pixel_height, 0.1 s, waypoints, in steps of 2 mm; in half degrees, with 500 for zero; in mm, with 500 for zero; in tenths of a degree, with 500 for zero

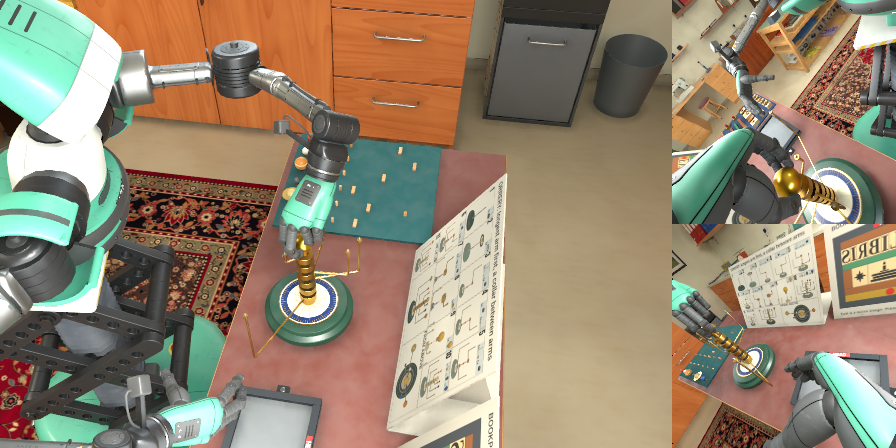R -233 946 519, -15 48 87, 96 27 1, 96, tips 15 -12 123, 21 106 124, 4 106 125, -13 107 122, -28 104 102. L -79 900 768, 2 100 0, 53 -1 85, 28, tips 15 -23 124, 24 -65 125, 6 -68 125, -10 -43 56, -22 -41 51. Base. Camera 1869, -2 74 67, 100 2 0

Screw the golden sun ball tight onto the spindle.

R202378461500500500500t500500500i500500500r500500500 L302241485500513501486t498485496i499507498m500506498r500500500l500500500 B500500500
